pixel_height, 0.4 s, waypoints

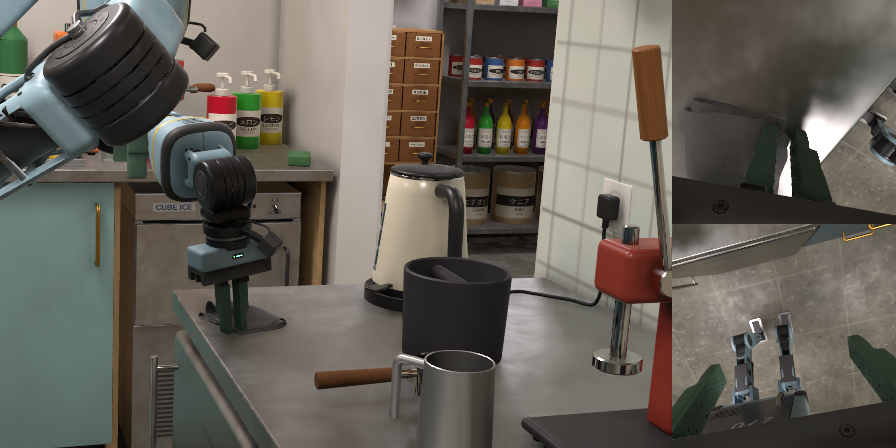R -228 198 1274, 0 100 0, 31 0 -95, 110. L -124 471 1550, 8 99 7, -80 11 -59, 13. Camera 486, 1 20 98, 100 -5 0

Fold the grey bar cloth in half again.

R129158288 L236323012500500501487
